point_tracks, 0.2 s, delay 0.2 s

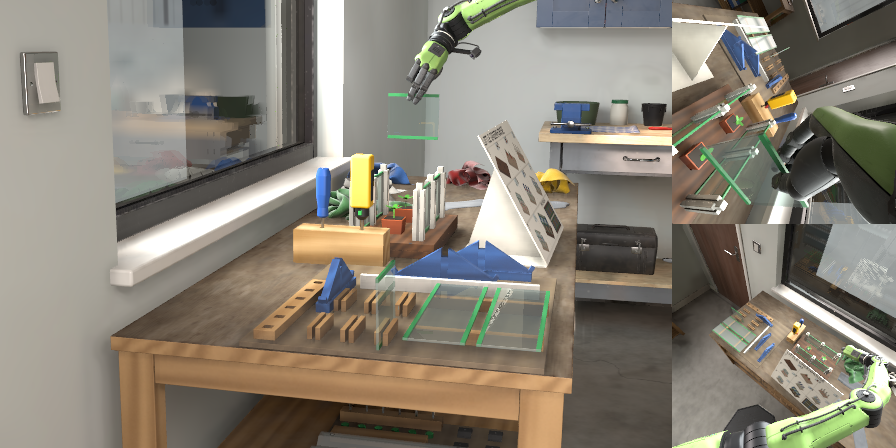R 188 -304 2212, -50 83 25, -20 17 -97, 0, tips 15 38 124, 24 54 125, 7 53 125, -10 39 61. Base. Camera 451, 0 -98 -19
0: (439.8, 51.9, 2.183)
1: (414.0, 95.8, 2.222)
2: (413.0, 96.1, 2.203)
3: (0.015, 0.038, 0.124)
4: (0.024, 0.054, 0.125)
5: (0.007, 0.053, 0.125)
6: (-0.010, 0.039, 0.061)
base: (0.000, 0.000, 0.000)

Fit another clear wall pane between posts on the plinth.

0: (438.6, 70.2, 2.192)
1: (412.9, 113.7, 2.231)
2: (412.0, 114.1, 2.211)
3: (0.016, 0.047, 0.121)
4: (0.022, 0.050, 0.124)
5: (0.006, 0.049, 0.123)
